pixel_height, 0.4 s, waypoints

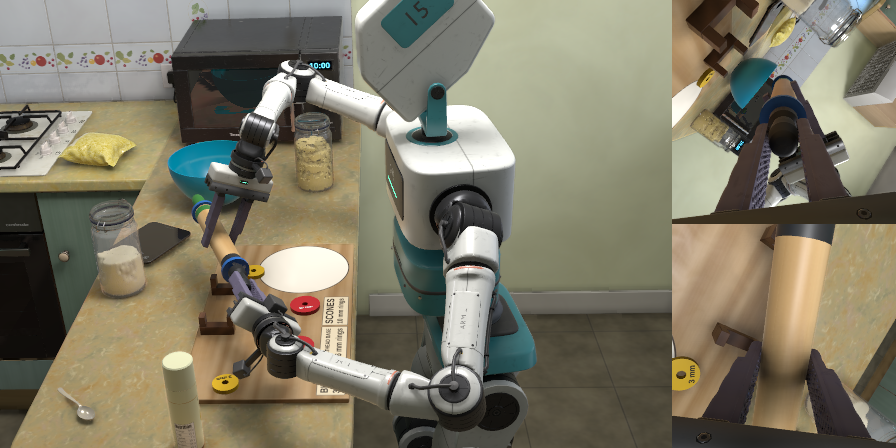R -283 919 1650, -38 91 -15, -85 -41 -32, 43. L -214 913 1475, -36 0 93, -70 -66 -27, 27. Base. Camera 1074, -2 47 88, 100 4 0

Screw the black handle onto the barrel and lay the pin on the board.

R217241156509500480490 L243282160460502602473 B500500500
